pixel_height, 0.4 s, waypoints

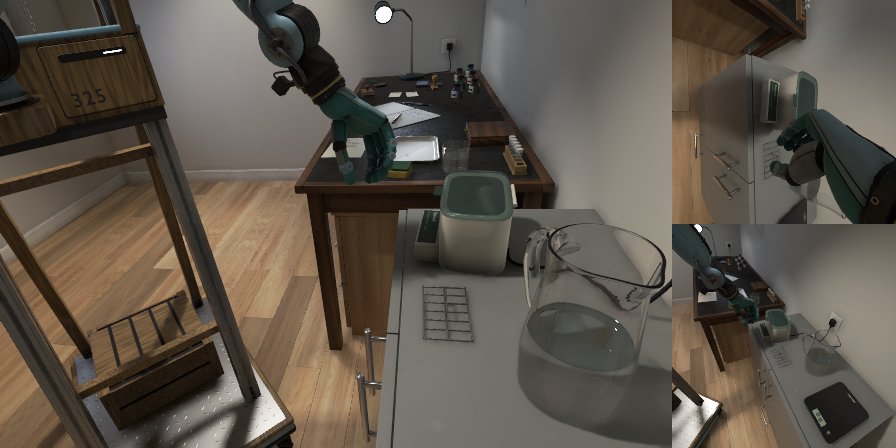R 16 265 614, 2 88 -47, 82 25 52, 24, tips 15 27 125, 21 66 125, 4 66 126, -12 67 122, -28 69 109. Camera 459, -5 50 86, 100 10 0

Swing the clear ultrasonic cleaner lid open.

R384169182525536464501i500500500m500500500r500500500l500500500
